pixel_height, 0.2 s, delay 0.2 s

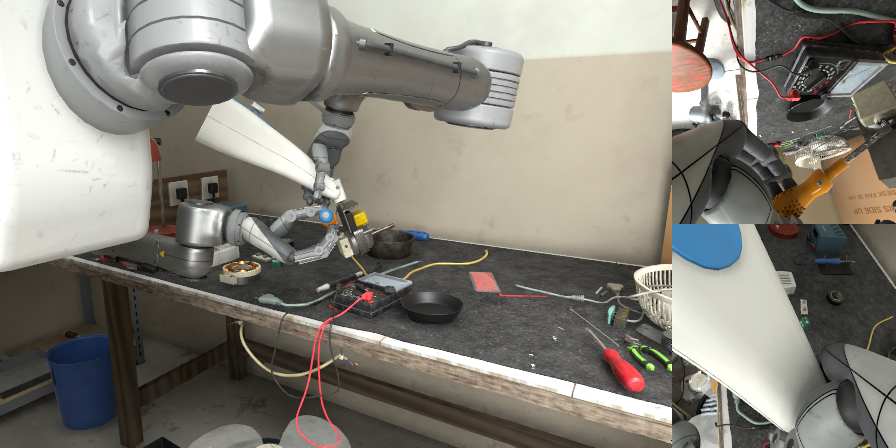R -40 167 978, -6 89 -46, -31 42 85, 3, tips 18 43 130, 25 65 133, 6 59 131, -11 66 129. L -17 195 890, 88 -46 11, -47 -83 31, 22, tips 15 -29 134, 25 -66 135, 7 -68 134, -11 -68 130. Camera 389, 0 22 98, 100 1 0

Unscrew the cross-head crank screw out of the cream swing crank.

R315196226501501499497t491523490i499491498m500497499r500493498 L345214206488465496485t493461483i498516494m500511496r501505499
